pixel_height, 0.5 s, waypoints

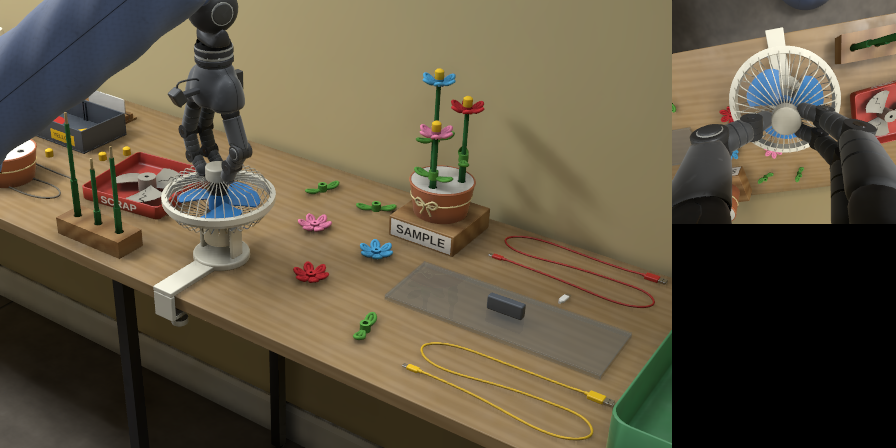R -180 731 1499, -1 100 1, -67 -1 74, 28, tips 0 -25 175, 15 25 177, -15 25 177. Base. Camera 903, 1 49 87, 100 -1 0

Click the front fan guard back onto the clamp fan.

R217165173499500499510t500496500i500506500m500506500 B500500500
